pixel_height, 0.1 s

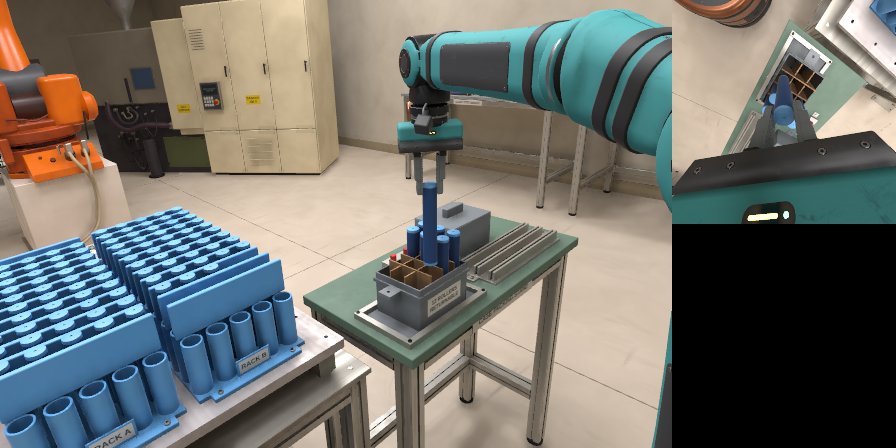R 153 277 812, 0 100 -1, -100 1 7, 26. Camera 536, -3 38 92, 100 8 0

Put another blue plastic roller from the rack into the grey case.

R428189255500500500474
